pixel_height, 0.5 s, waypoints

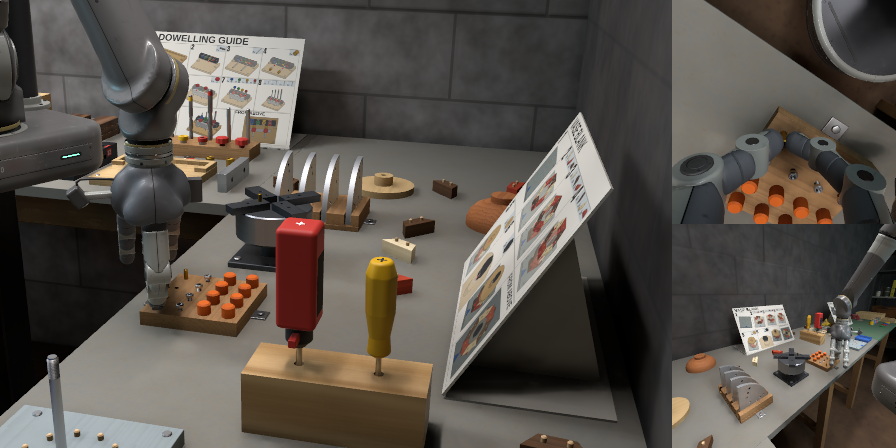R -229 432 963, 0 100 0, -30 0 95, 1, tips 0 -13 175, 30 117 163, 0 11 177, -30 117 163. Camera 478, 1 33 95, 100 -3 0

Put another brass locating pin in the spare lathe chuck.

R174241103501500500499t500508497i500485510m500487494r500485510
